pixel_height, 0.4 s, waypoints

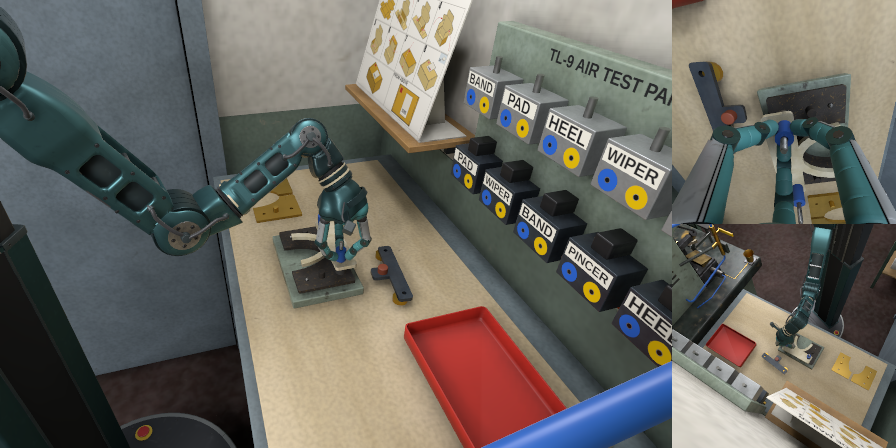R 17 553 698, 0 100 -1, -92 0 40, 17, tips 0 -17 152, 15 8 152, -15 9 152. Base. Camera 655, 1 57 82, 100 -1 0

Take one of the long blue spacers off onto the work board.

R341231150500500500485t500505498i494497497m506497497 B500500500
